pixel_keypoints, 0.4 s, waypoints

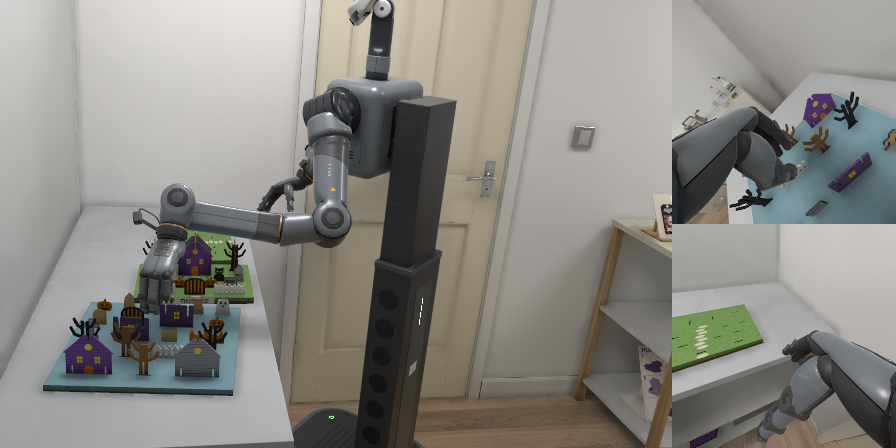R -200 -43 2242, -26 94 -21, -86 -13 49, 96, tips 17 -13 122, 29 106 123, 6 107 125, -18 107 121. L -381 167 1406, -9 95 28, 6 -28 96, 21, tips 17 -28 123, 25 -66 124, 6 -66 125, -13 -40 67. Base. Camera 764, 9 -94 -32

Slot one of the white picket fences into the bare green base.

R450430500454483500426476500t500500500 L334585501335657504331672500t500500501i500500500m500500500r500500500 B500500500
